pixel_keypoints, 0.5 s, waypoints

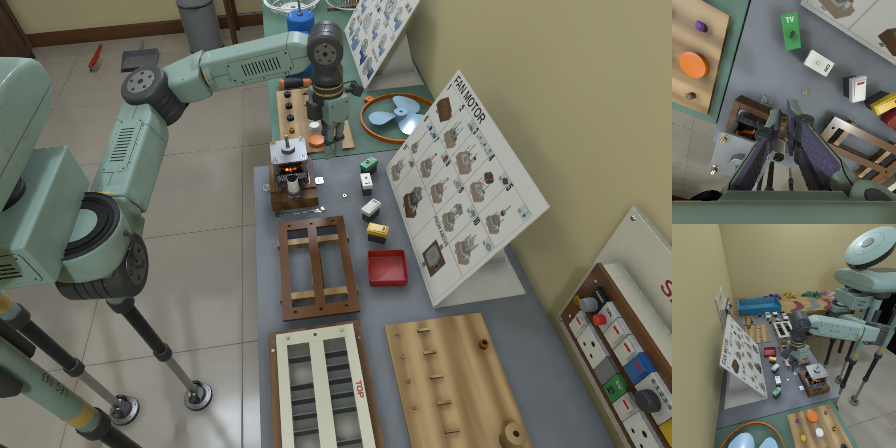R -12 -176 1012, 3 66 75, 56 61 -56, 7. Base. Camera 770, -4 -66 -75

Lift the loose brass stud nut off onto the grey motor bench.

R507368572508422565508431568 B500500500
